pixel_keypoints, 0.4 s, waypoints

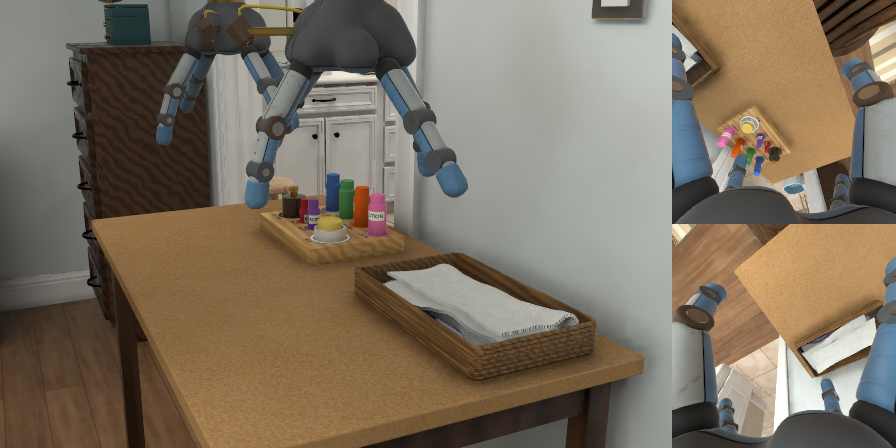R 14 -50 764, 1 96 28, 79 -17 58, 195, tips 0 -110 179, 145 0 157, 0 110 179, -146 0 157. L -157 -148 1128, 1 96 28, -79 18 -59, 195, tips 0 110 179, 146 0 157, 0 -110 179, -146 0 158. Base. Camera 408, 0 -96 -27

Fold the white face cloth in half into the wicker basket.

R488239484396443483567402486t500500500i500500500m500500500r500500500 L371223501307355501434336501t500499500i500500500m500500500r500500500 B500500500
